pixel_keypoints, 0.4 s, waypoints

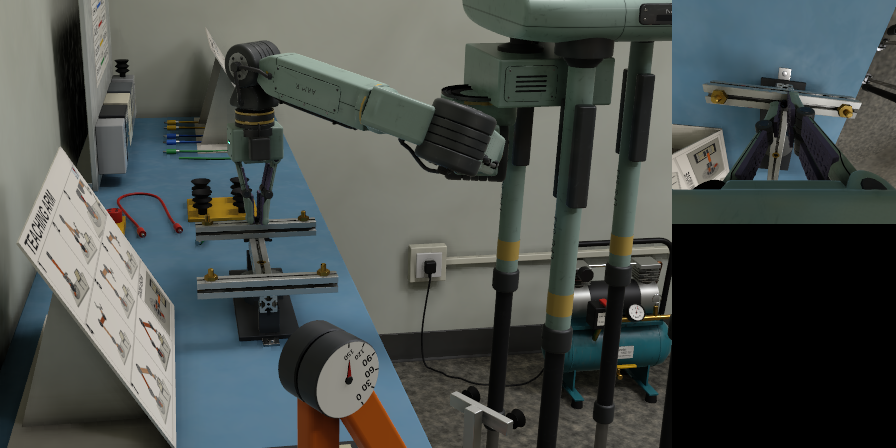R -132 -20 1602, -1 95 32, 96 -8 26, 8. Base. Camera 1452, 1 -95 -32

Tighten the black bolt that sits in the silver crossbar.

R415376500413479506421484494 B499500500
